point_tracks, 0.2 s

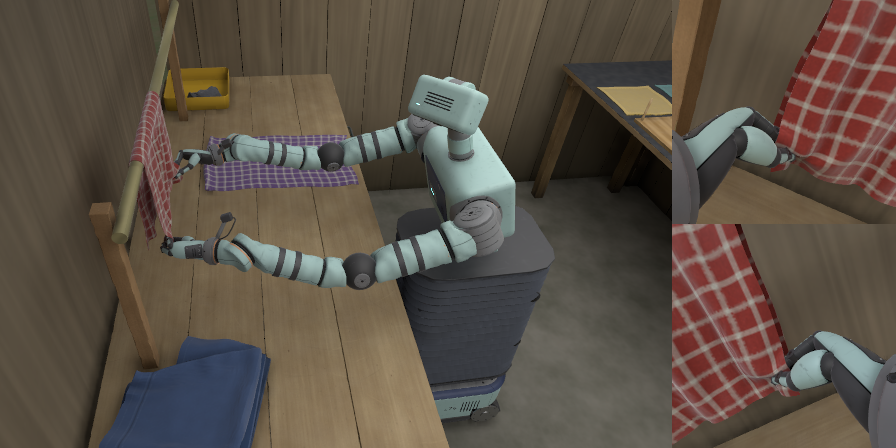R -450 -141 1469, -46 76 -46, -88 -44 17, 0, tips 11 34 105, 18 40 105, 3 39 105. L -411 37 1285, -68 -25 69, 73 -27 63, 0, tips 9 -35 104, 18 -37 104, 3 -41 106. Base. Camera 1893, 4 -75 -66
0: (199.3, 143.3, 1.524)
1: (177.4, 174.1, 1.467)
2: (171.5, 171.1, 1.470)
3: (0.011, 0.034, 0.105)
4: (0.018, 0.040, 0.105)
5: (0.003, 0.039, 0.105)
10: (191.7, 252.5, 1.203)
11: (171.2, 237.0, 1.291)
12: (163.6, 239.3, 1.279)
13: (0.009, -0.035, 0.104)
14: (0.018, -0.037, 0.104)
15: (0.003, -0.041, 0.106)
base: (0.000, 0.000, 0.000)

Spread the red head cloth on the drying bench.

0: (205.1, 141.5, 1.524)
1: (183.7, 172.6, 1.467)
2: (177.7, 169.7, 1.471)
3: (0.018, 0.072, 0.081)
4: (0.014, 0.016, 0.090)
5: (0.005, 0.025, 0.097)
10: (198.4, 249.7, 1.199)
11: (178.0, 234.8, 1.289)
12: (170.3, 237.2, 1.276)
13: (0.018, -0.072, 0.080)
14: (0.014, -0.015, 0.090)
15: (0.005, -0.027, 0.097)
